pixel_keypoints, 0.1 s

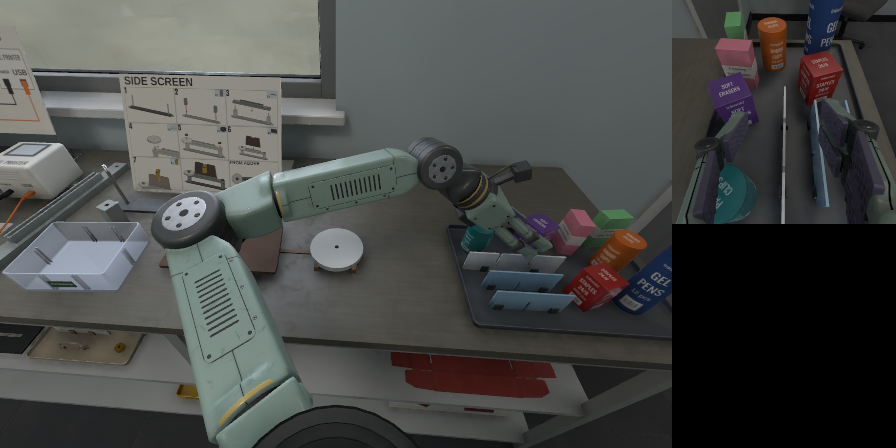R 350 14 542, 82 45 36, -6 69 -72, 67. Base. Head 0 44. Camera 509, 0 -72 -69

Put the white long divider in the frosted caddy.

R645467508681500484692528531 B500500500
